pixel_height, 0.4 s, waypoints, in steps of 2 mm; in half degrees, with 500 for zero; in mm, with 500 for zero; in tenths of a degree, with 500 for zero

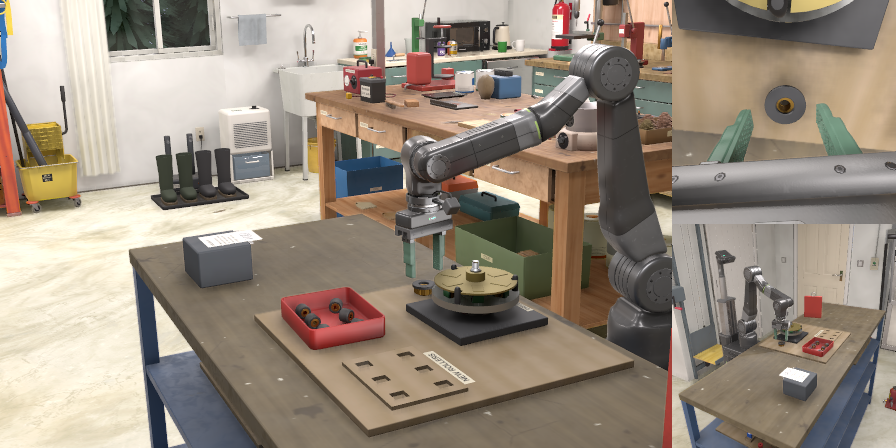R 157 555 1623, 0 100 0, -81 0 -59, 62. Base. Camera 1705, -1 27 96, 100 3 0

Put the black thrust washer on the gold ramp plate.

R423280561 B500500500
